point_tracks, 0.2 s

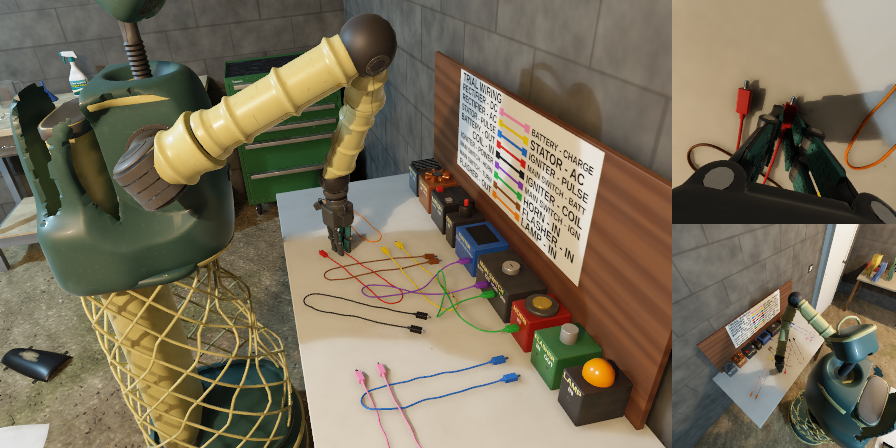R 15 68 1511, 9 86 51, 81 -36 47, 13. Base. Camera 850, -9 -86 -51
0: (336.7, 211.2, 1.450)
1: (335.7, 247.6, 1.503)
2: (344.5, 243.4, 1.519)
base: (0.000, 0.000, 0.000)

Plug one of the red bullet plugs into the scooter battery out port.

0: (336.7, 211.2, 1.450)
1: (337.4, 246.7, 1.507)
2: (342.7, 244.2, 1.516)
